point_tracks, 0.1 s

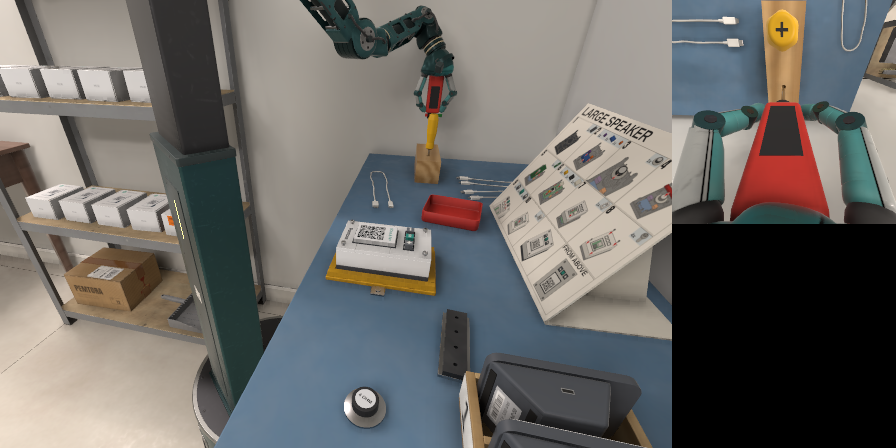R 302 -367 1065, 1 88 48, -75 -31 58, 38, tips 0 -31 151, 24 14 151, -19 11 151. Base. Camera 1239, 0 -88 -48
0: (436.4, 63.8, 1.007)
1: (439.8, 107.0, 1.048)
2: (423.0, 105.0, 1.082)
3: (0.000, -0.031, 0.151)
4: (0.024, 0.014, 0.151)
5: (-0.019, 0.011, 0.151)
base: (0.000, 0.000, 0.000)

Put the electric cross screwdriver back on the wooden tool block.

0: (435.5, 68.6, 1.013)
1: (436.8, 111.1, 1.059)
2: (424.5, 109.5, 1.083)
3: (0.000, 0.000, 0.136)
4: (-0.014, -0.008, 0.124)
5: (0.017, -0.010, 0.122)
